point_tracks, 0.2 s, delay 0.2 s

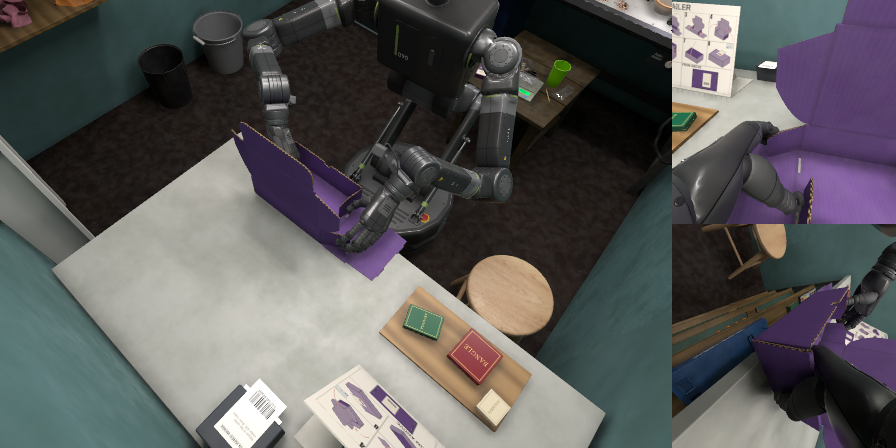R -171 -132 1143, -54 72 44, 78 62 -5, 3, tips 15 38 123, 20 58 124, 4 56 123, -12 52 119, -28 57 109. L 26 -4 1042, -65 25 72, 25 -82 51, 88, tips 15 -4 124, 21 -105 122, 4 -109 121, -12 -112 119, -28 -109 99. Base. Camera 1804, 2 -50 -86
0: (293.5, 137.9, 1.089)
1: (268.1, 171.2, 1.143)
2: (274.8, 176.5, 1.142)
3: (0.015, 0.038, 0.123)
4: (0.020, 0.058, 0.124)
5: (0.004, 0.056, 0.123)
6: (-0.012, 0.052, 0.119)
7: (-0.028, 0.057, 0.109)
10: (381.3, 208.0, 0.956)
11: (350.6, 203.8, 1.070)
12: (340.3, 240.2, 1.014)
13: (0.015, -0.004, 0.124)
14: (0.021, -0.105, 0.122)
15: (0.004, -0.109, 0.121)
16: (-0.012, -0.112, 0.119)
17: (-0.028, -0.109, 0.099)
base: (0.000, 0.000, 0.000)

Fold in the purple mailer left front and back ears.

0: (293.8, 139.3, 1.095)
1: (269.2, 172.6, 1.150)
2: (274.9, 177.1, 1.149)
3: (0.016, 0.074, 0.102)
4: (0.020, 0.037, 0.114)
5: (0.005, 0.050, 0.121)
10: (378.3, 205.0, 0.962)
11: (347.5, 205.8, 1.066)
12: (339.0, 226.3, 1.034)
13: (0.016, -0.031, 0.124)
14: (0.020, -0.079, 0.127)
15: (0.004, -0.087, 0.124)
16: (-0.012, -0.098, 0.121)
17: (-0.028, -0.098, 0.105)
